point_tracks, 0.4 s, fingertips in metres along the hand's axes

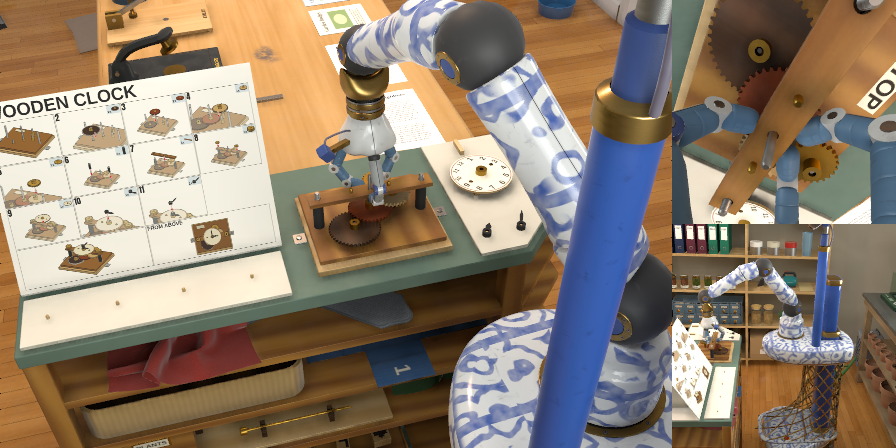R 56 -53 1299, 6 81 58, -23 -56 80, 25, tips 0 -28 133, 13 10 130, -12 11 130. Base. Camera 1788, -5 -76 -65
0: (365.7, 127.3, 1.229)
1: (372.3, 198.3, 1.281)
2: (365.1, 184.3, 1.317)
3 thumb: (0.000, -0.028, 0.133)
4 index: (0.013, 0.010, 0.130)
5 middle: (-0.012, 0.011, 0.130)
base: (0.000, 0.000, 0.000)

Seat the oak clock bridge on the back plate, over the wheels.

0: (365.8, 127.1, 1.225)
1: (374.3, 202.0, 1.269)
2: (363.4, 180.7, 1.322)
3 thumb: (0.000, -0.033, 0.135)
4 index: (0.029, 0.017, 0.137)
5 middle: (-0.029, 0.017, 0.136)
